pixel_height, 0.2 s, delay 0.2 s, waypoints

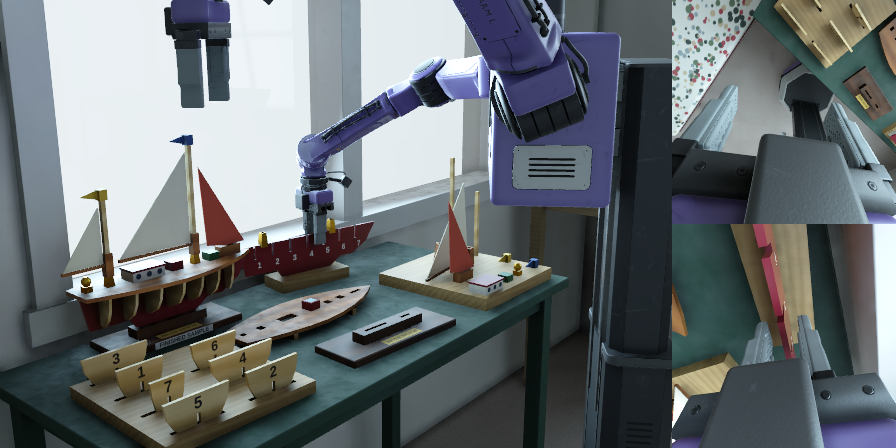R -60 490 1846, 0 100 0, -61 0 79, 30. L -174 79 1049, 0 100 0, 18 0 98, 94. Base. Camera 598, 0 24 97, 100 2 0

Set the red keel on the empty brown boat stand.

R314236108500501500470 L205094519 B500500500
